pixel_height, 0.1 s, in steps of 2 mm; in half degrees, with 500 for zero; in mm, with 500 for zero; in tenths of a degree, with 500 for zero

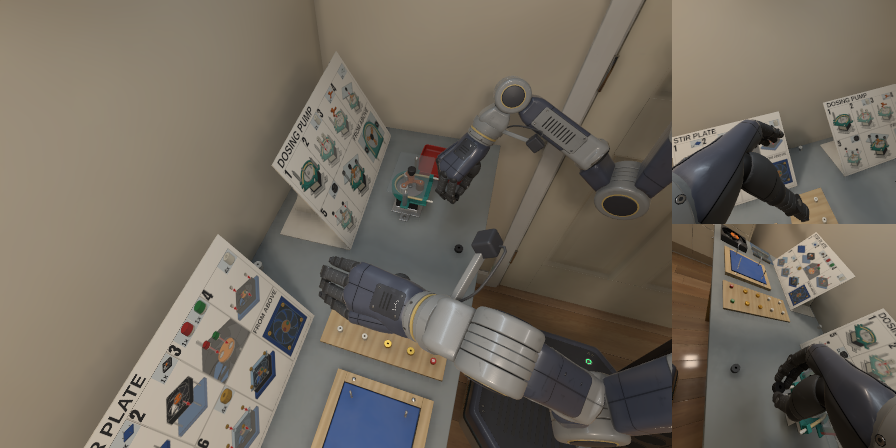R 207 715 589, 0 100 0, -86 0 -52, 11, tips 15 34 124, 24 61 125, 6 59 125, -11 43 56, -22 41 51. L 1 528 282, -10 83 55, 92 29 -27, 96, tips 15 12 123, 21 -106 124, 4 -106 125, -13 -107 122, -28 -104 102. Base. Camera 1635, -8 81 59, 100 9 0

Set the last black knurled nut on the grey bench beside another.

R459202452500519500489t502512496i498492498m500495498r500500500l501500500 L369277553500500500500 B500500500
